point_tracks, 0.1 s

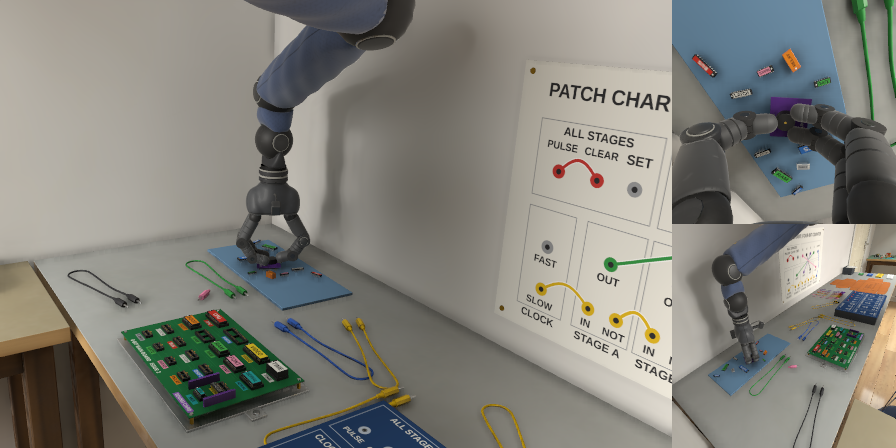R -137 81 1368, -4 95 30, -99 -1 -12, 13, tips 0 -19 158, 15 17 160, -15 16 160. Camera 507, 4 -95 -30
0: (272.0, 206.9, 1.332)
1: (278.8, 260.6, 1.370)
2: (263.4, 260.6, 1.366)
3: (0.000, -0.019, 0.158)
4: (0.015, 0.017, 0.160)
5: (-0.015, 0.016, 0.160)

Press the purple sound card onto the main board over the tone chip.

0: (272.0, 206.0, 1.331)
1: (275.8, 259.8, 1.368)
2: (266.5, 259.8, 1.366)
3: (0.000, -0.014, 0.156)
4: (0.015, 0.012, 0.158)
5: (-0.015, 0.011, 0.158)
